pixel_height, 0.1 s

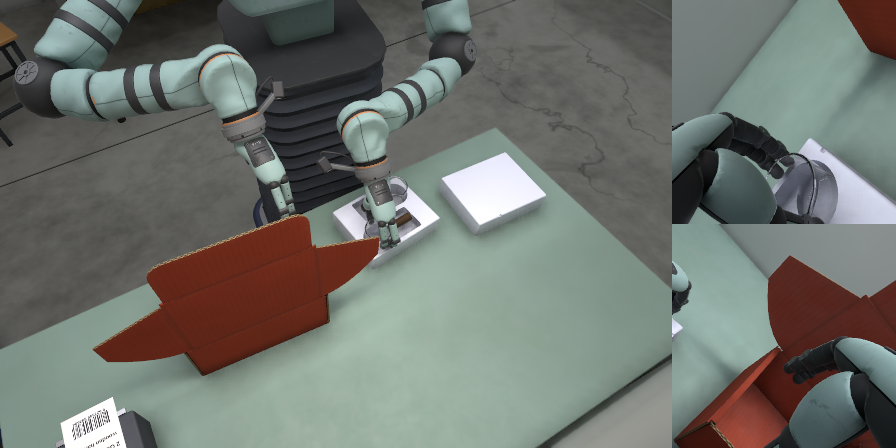R -109 607 483, 0 100 0, 48 0 -87, 81, tips 13 -10 103, 18 89 104, 3 90 105. L 65 741 504, 1 100 1, -42 0 91, 46, tips 13 -8 105, 18 -67 106, 3 -66 106. Base. Camera 800, -2 82 58, 100 2 0

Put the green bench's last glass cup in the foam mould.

R275196194t500500500 L378231060500500500503t500502500i500498500m500498500 B500500500
